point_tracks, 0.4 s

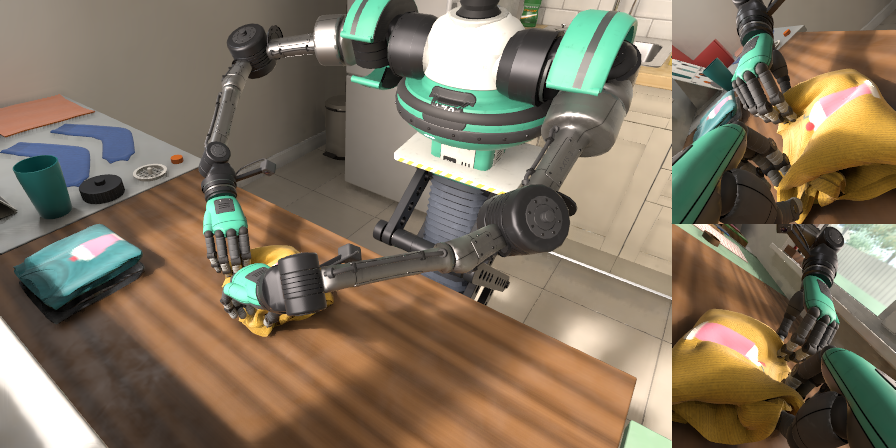R -173 82 810, 11 96 24, 29 20 -94, 3, tips 16 43 122, 20 62 126, 4 59 125, -13 54 121, -27 56 109. L -121 145 714, -13 72 68, 64 58 -49, 19, tips 15 -29 125, 21 -63 125, 4 -63 125, -13 -63 122, -27 -63 109. Base. Camera 563, 0 -82 -58
0: (231.0, 204.3, 0.781)
1: (241.5, 265.2, 0.821)
2: (242.6, 268.8, 0.800)
3: (0.016, 0.043, 0.122)
4: (0.020, 0.062, 0.126)
5: (0.004, 0.059, 0.125)
6: (-0.013, 0.054, 0.121)
7: (-0.027, 0.056, 0.109)
10: (262.2, 263.6, 0.632)
11: (268.1, 319.5, 0.704)
12: (254.9, 303.4, 0.723)
13: (0.015, -0.029, 0.125)
14: (0.021, -0.063, 0.125)
15: (0.004, -0.063, 0.125)
16: (-0.013, -0.063, 0.122)
17: (-0.027, -0.063, 0.109)
base: (0.000, 0.000, 0.000)

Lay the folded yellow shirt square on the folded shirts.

0: (231.0, 204.2, 0.781)
1: (241.6, 265.3, 0.820)
2: (242.5, 268.5, 0.801)
3: (0.018, 0.064, 0.111)
4: (0.021, 0.043, 0.119)
5: (0.004, 0.052, 0.122)
10: (260.7, 261.8, 0.630)
11: (271.4, 322.9, 0.695)
12: (253.9, 302.6, 0.722)
13: (0.015, -0.023, 0.124)
14: (0.021, -0.071, 0.125)
15: (0.004, -0.071, 0.125)
16: (-0.013, -0.071, 0.122)
17: (-0.027, -0.073, 0.110)
